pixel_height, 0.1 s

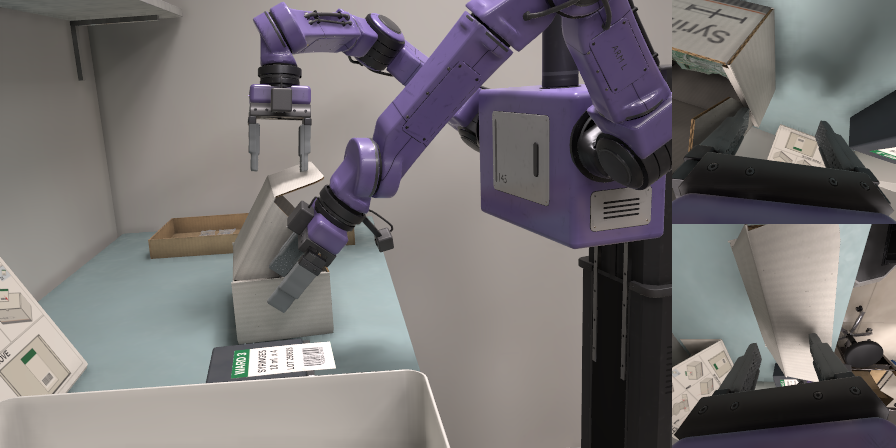R -101 139 1082, -8 98 -19, 98 11 15, 68. L -98 285 918, -65 75 11, 5 19 -98, 93. Base. Camera 391, -2 22 98, 100 7 0

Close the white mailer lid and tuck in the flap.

R288183224485498499500 L281287097496501498501 B500500500
